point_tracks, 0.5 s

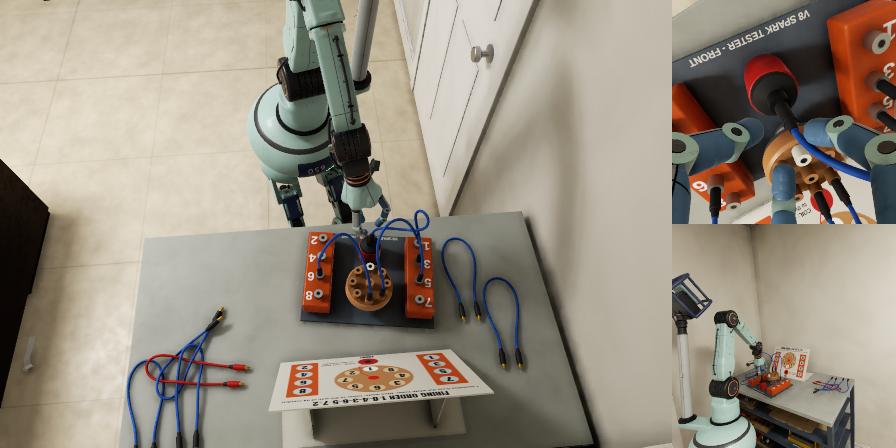R 79 -1 1207, 18 67 72, 57 52 -64, 33, tips 0 -25 147, 21 12 147, -21 12 147. Base. Camera 1213, 0 -49 -87
0: (359.5, 187.4, 1.121)
1: (360.3, 217.2, 1.224)
2: (373.4, 228.3, 1.190)
3: (0.000, -0.025, 0.147)
4: (0.021, 0.012, 0.147)
5: (-0.021, 0.012, 0.147)
base: (0.000, 0.000, 0.000)

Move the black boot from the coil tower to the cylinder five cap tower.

0: (364.2, 201.9, 1.148)
1: (364.2, 229.5, 1.251)
2: (377.0, 240.8, 1.218)
5: (-0.021, 0.013, 0.147)
